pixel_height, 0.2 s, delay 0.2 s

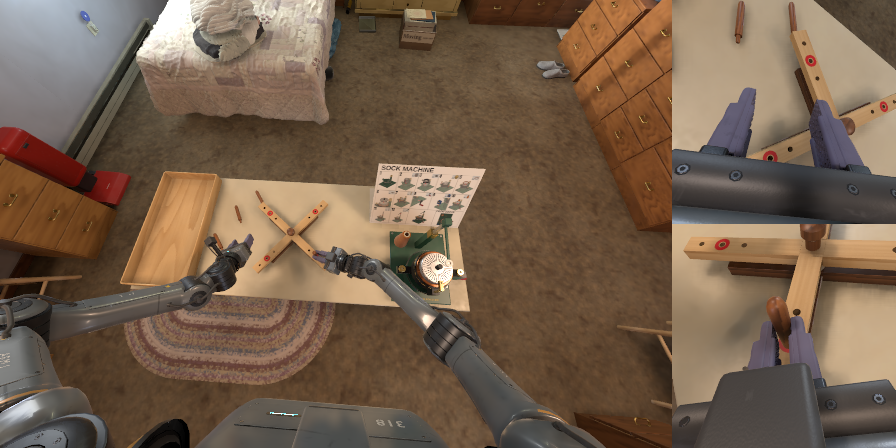R -76 919 217, -78 53 33, 39 0 92, 14. L -348 807 245, -7 69 72, 93 -21 30, 52. Base. Camera 1013, 0 93 36, 100 0 0

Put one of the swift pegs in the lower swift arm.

R317254094500500500520 B500500500
